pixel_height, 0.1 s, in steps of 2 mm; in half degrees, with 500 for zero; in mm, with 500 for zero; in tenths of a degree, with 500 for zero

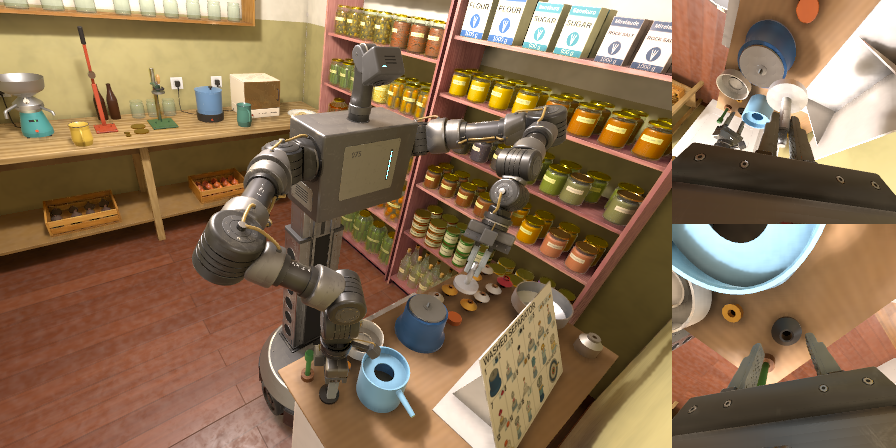R 67 768 488, 0 100 0, 11 0 -99, 58. L 414 556 685, -27 90 -34, 83 4 -55, 14. Base. Camera 1685, 6 55 83, 99 -11 0

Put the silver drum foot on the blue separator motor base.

R329379459 L451275549499504499498 B500500500
